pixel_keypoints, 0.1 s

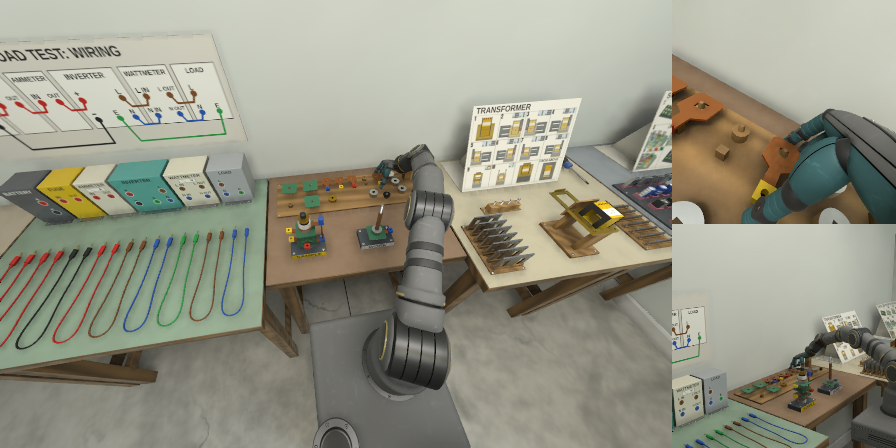R 171 -182 903, -38 61 69, -15 -78 61, 53, tips 13 -6 104, 13 81 106, 5 37 53. Base. Head -10 52. Camera 613, 0 -61 -79

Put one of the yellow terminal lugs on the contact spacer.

R558395500543439504539425496t500501500i500499500m500500500 B500500500
